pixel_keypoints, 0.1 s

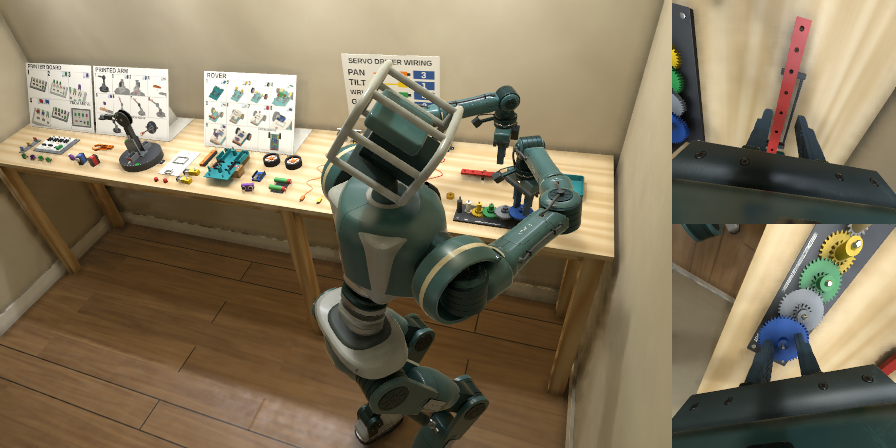R 548 -49 1479, 13 75 65, -39 -56 73, 30. L 535 -217 1620, 14 74 66, 36 -66 66, 33. Base. Camera 1067, -14 -74 -66

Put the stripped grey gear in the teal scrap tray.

R688425500 L666350499664391499662405499 B500500500
